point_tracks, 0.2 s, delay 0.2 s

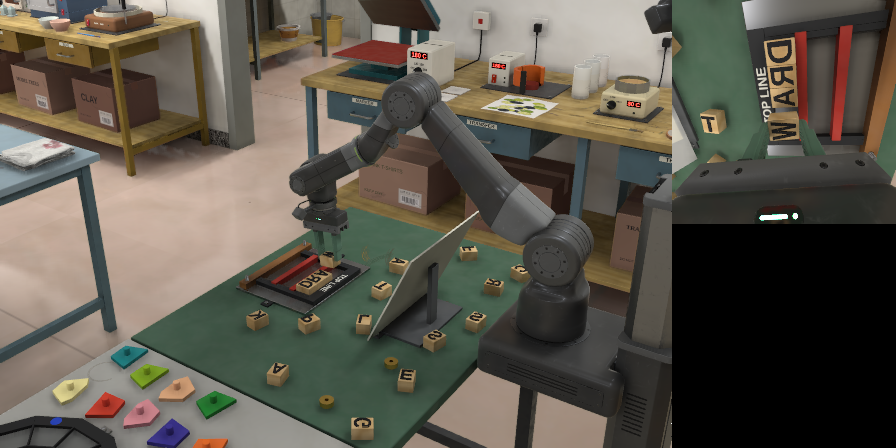R -16 77 2026, 11 92 38, -80 -14 59, 41. Base. Camera 1024, -2 -90 -43
0: (323.2, 209.6, 1.981)
1: (338.2, 255.1, 2.008)
2: (319.3, 251.2, 2.044)
base: (0.000, 0.000, 0.000)

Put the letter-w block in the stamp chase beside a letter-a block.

0: (323.1, 215.2, 1.987)
1: (336.3, 260.1, 2.017)
2: (320.9, 256.8, 2.046)
